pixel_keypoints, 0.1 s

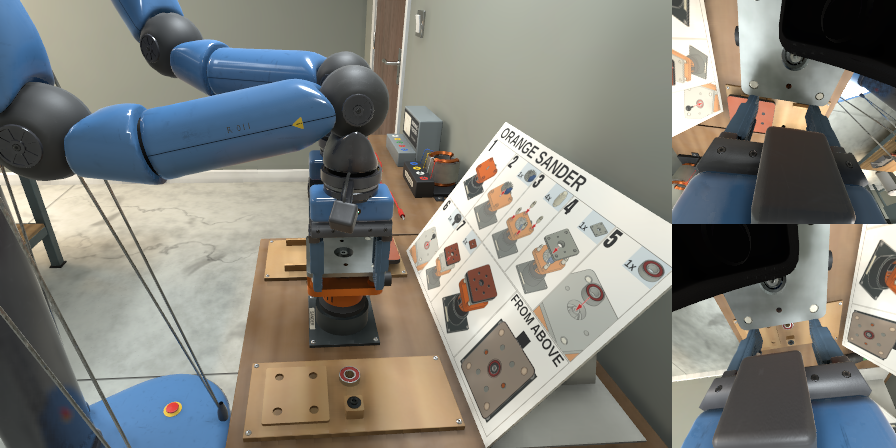R 16 70 548, -1 89 46, 100 -2 7, 68. L 6 8 664, -2 87 49, -100 2 -7, 68. Base. Camera 443, 2 -88 -47

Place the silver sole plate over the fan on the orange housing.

R514454494475581498546578499 L505397505474506501533505502 B500500500
